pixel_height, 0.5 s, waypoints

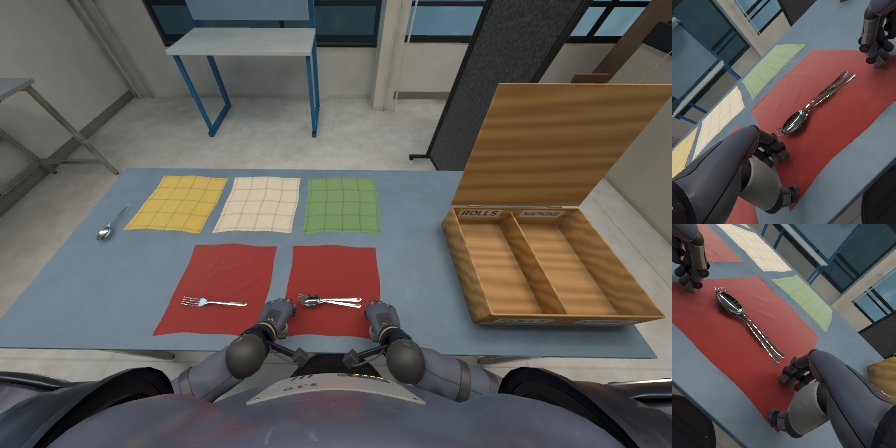R 102 690 138, 0 100 0, -15 0 99, 39, tips 15 20 124, 21 73 126, 4 74 125, -12 74 122, -27 76 109. L -138 691 146, 0 100 0, -20 0 -98, 39, tips 15 -20 124, 21 -74 126, 4 -74 125, -13 -74 122, -28 -76 109. Base. Head 0 54. Camera 715, 0 81 58, 100 0 0

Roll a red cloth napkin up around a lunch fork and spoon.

R370325013500500500501t500500500i500500500m500499500r500500500l500501500 L288322013t500501500i500500500m500500500r500500500l500500500 B500500500 E500500
